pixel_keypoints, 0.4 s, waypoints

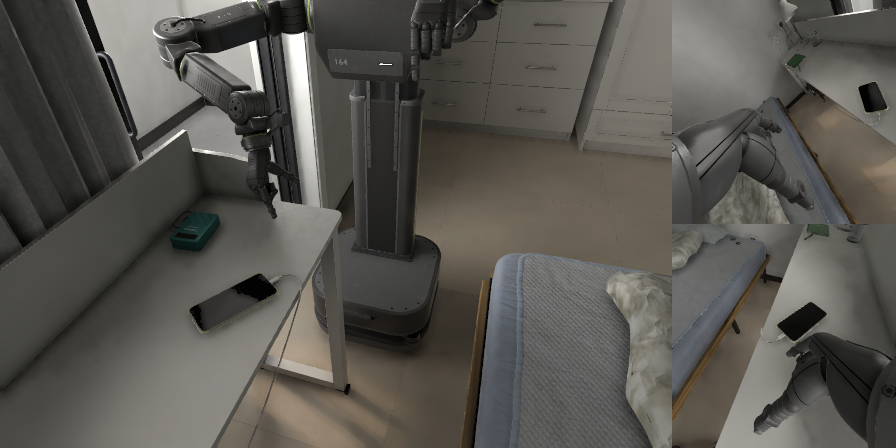R -112 -58 972, 58 61 54, -43 79 -43, 61, tips 13 -11 103, 13 89 104, 5 37 63, -9 34 56, -18 33 50. L 139 -259 723, 6 79 61, 33 -59 74, 61, tips 13 11 103, 13 -89 104, 5 -37 62, -8 -34 56, -18 -32 50. Camera 1414, -6 -79 -61

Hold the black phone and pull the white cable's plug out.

R407399464424459487409488465t500500500i501500500m500499500r500500500l500500500 L589141500589250498579272503t500500500i501500500m500500501r500500500l500500500
